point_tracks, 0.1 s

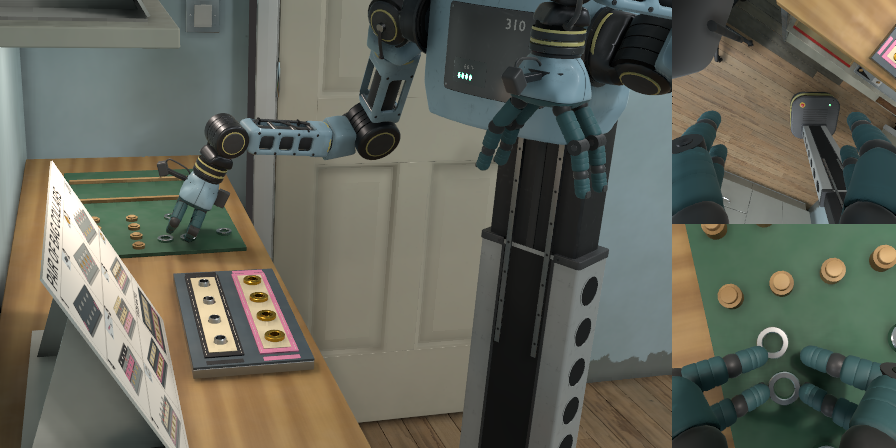R -301 25 1722, -46 84 27, -5 -33 94, 24, tips 19 -20 109, 19 20 109, -19 20 109, -19 -20 109. L 236 -63 1048, -5 94 34, -71 -27 64, 112, tips 19 66 131, 19 -66 131, -19 -66 131, -19 66 131. Base. Camera 1494, 5 -94 -34
0: (202.7, 181.9, 1.690)
1: (174.8, 240.1, 1.702)
2: (177.4, 232.1, 1.743)
3: (0.019, -0.020, 0.109)
4: (0.019, 0.020, 0.109)
5: (-0.019, 0.020, 0.109)
6: (-0.019, -0.020, 0.109)
10: (553.0, 65.0, 1.007)
11: (492.1, 156.0, 1.090)
12: (590.4, 182.7, 1.005)
13: (0.019, 0.066, 0.131)
14: (0.019, -0.066, 0.131)
15: (-0.019, -0.066, 0.131)
16: (-0.019, 0.066, 0.131)
base: (0.000, 0.000, 0.000)

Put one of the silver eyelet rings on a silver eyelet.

0: (202.7, 182.0, 1.690)
1: (175.1, 239.4, 1.706)
2: (177.1, 233.0, 1.739)
3: (0.019, -0.015, 0.109)
4: (0.019, 0.015, 0.109)
5: (-0.019, 0.018, 0.109)
6: (-0.019, -0.018, 0.109)
10: (553.0, 65.0, 1.007)
11: (492.2, 156.0, 1.090)
12: (590.5, 182.7, 1.005)
